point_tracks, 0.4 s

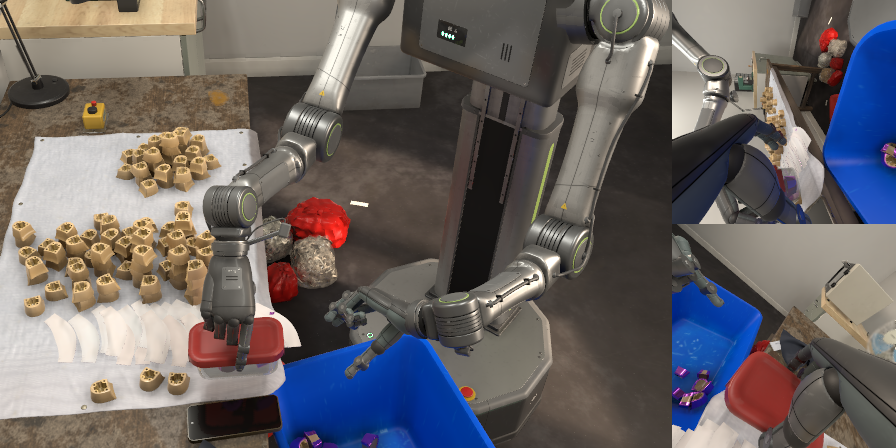R -174 209 1382, -10 77 64, 11 64 -76, 64, tips 18 -1 148, 18 109 149, 8 52 76, -11 49 68, -26 48 62. L 15 214 1387, -76 59 28, 24 66 -71, 106, tips 18 7 148, 29 -117 149, 8 -118 149, -12 -48 78, -25 -47 71. Camera 1915, 3 -76 -65
0: (239.9, 292.0, 1.306)
1: (238.0, 322.1, 1.414)
2: (238.6, 357.3, 1.351)
3: (0.018, -0.001, 0.148)
4: (0.018, 0.109, 0.149)
5: (0.008, 0.052, 0.076)
6: (-0.011, 0.049, 0.068)
7: (-0.026, 0.048, 0.062)
10: (395.1, 304.8, 1.353)
11: (352.1, 369.6, 1.342)
12: (334.7, 315.6, 1.432)
13: (0.018, 0.007, 0.148)
14: (0.029, -0.117, 0.149)
15: (0.008, -0.118, 0.149)
16: (-0.012, -0.048, 0.078)
17: (-0.025, -0.047, 0.071)

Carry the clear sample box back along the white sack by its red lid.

0: (240.2, 285.0, 1.298)
1: (238.5, 318.6, 1.400)
2: (239.0, 347.5, 1.349)
3: (0.019, 0.016, 0.149)
4: (0.019, 0.092, 0.149)
5: (0.008, 0.053, 0.074)
6: (-0.012, 0.051, 0.066)
7: (-0.025, 0.048, 0.061)
10: (395.0, 304.9, 1.353)
11: (352.1, 369.6, 1.342)
12: (334.6, 315.8, 1.432)
